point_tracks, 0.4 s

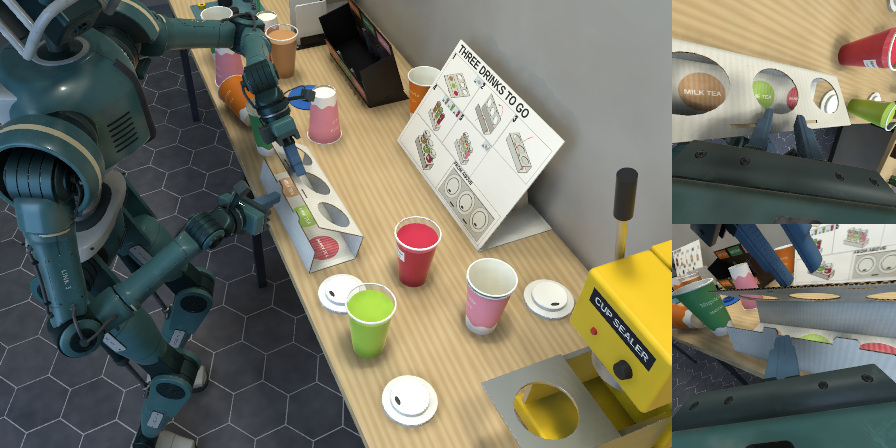R -138 -58 1472, 59 -35 73, 79 43 -44, 0. L -83 -122 1433, 34 85 40, 27 31 -91, 30. Base. Camera 1927, 0 -70 -71
0: (235.1, 215.1, 1.385)
1: (269.7, 195.1, 1.477)
2: (276.4, 198.9, 1.468)
10: (276.1, 116.0, 1.386)
11: (299.4, 169.6, 1.410)
12: (294.3, 164.1, 1.456)
base: (0.000, 0.000, 0.000)

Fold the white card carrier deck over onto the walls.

0: (233.9, 210.3, 1.374)
1: (268.8, 190.3, 1.466)
2: (275.6, 194.0, 1.457)
10: (276.1, 116.4, 1.387)
11: (299.4, 170.0, 1.411)
12: (294.2, 164.5, 1.457)
